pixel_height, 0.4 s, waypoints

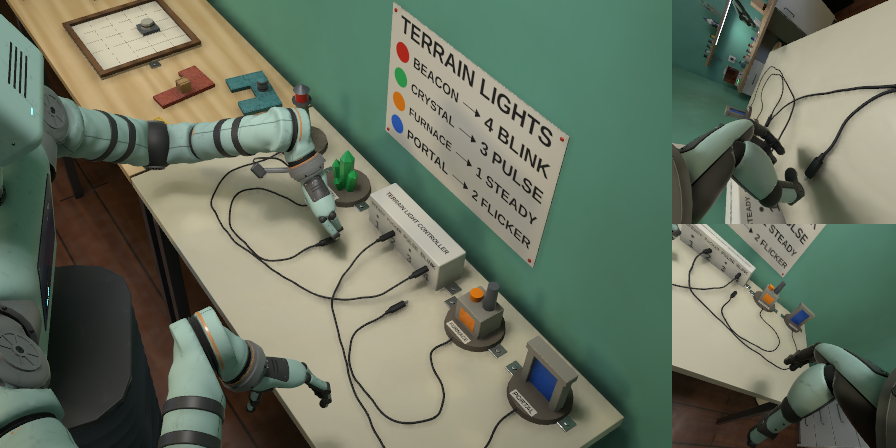R -65 982 598, 0 100 0, 99 0 17, 81, tips 13 -10 103, 18 89 104, 3 90 105. L -6 1066 1006, 25 96 11, -44 1 90, 13, tips 14 -22 90, 14 -57 92, 6 -36 62. Base. Camera 1110, 0 72 69, 100 0 0

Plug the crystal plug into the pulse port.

R286400127 L326244000500501500501t500500500i500500500m500500500 B500500500
